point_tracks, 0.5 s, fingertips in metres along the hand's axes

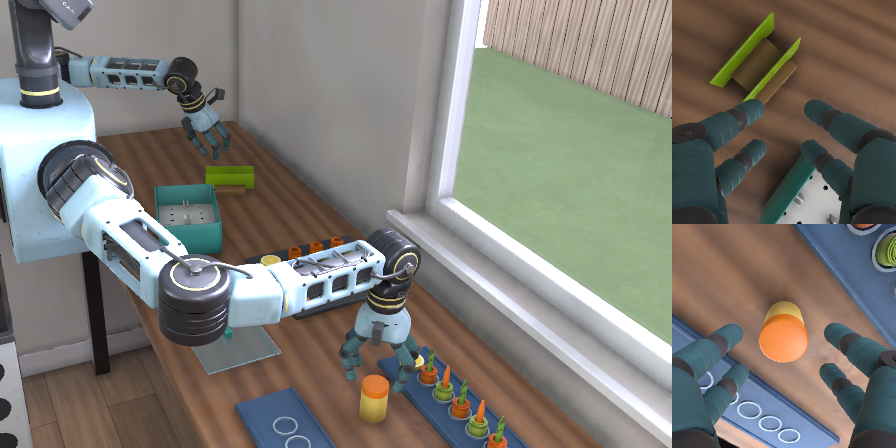R 67 240 1192, -7 88 48, 96 19 -21, 60, tips 19 -38 131, 19 38 131, -19 38 131, -19 -38 131. L -306 -191 1842, 23 68 69, 76 32 -57, 29, tips 18 23 131, 19 -23 131, -19 -22 131, -19 22 131. Base. Camera 856, 6 -88 -47
0: (383.8, 310.3, 1.135)
1: (352.7, 365.1, 1.200)
2: (400.3, 376.5, 1.184)
3 thumb: (0.019, -0.038, 0.131)
4 index: (0.019, 0.038, 0.131)
5 middle: (-0.019, 0.038, 0.131)
6 ring: (-0.019, -0.038, 0.131)
10: (195.9, 109.5, 1.759)
11: (219.9, 149.7, 1.828)
12: (206.9, 144.6, 1.856)
13 thumb: (0.018, 0.023, 0.131)
14 index: (0.019, -0.023, 0.131)
15 middle: (-0.019, -0.022, 0.131)
16 ring: (-0.019, 0.022, 0.131)
base: (0.000, 0.000, 0.000)

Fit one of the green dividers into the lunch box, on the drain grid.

0: (383.9, 310.6, 1.135)
1: (353.0, 365.7, 1.200)
2: (400.8, 377.0, 1.183)
10: (209.7, 97.6, 1.832)
11: (228.7, 140.7, 1.889)
12: (222.4, 133.1, 1.925)
